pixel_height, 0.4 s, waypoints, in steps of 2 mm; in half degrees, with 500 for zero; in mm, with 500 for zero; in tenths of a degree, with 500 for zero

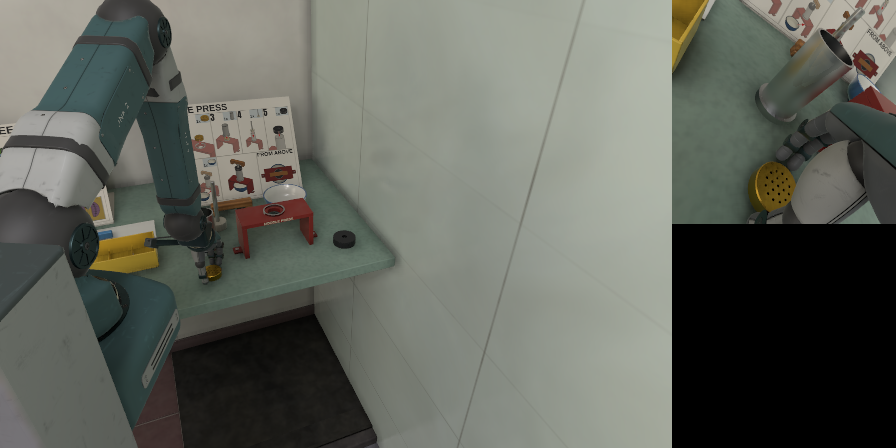R -290 685 857, 0 100 0, 8 0 100, 56, tips 15 11 124, 21 82 125, 4 82 125. Base. Camera 1525, 1 54 84, 100 -2 0

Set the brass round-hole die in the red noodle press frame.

R209268420500501500488t500507500i500495500m500495500 B500500500
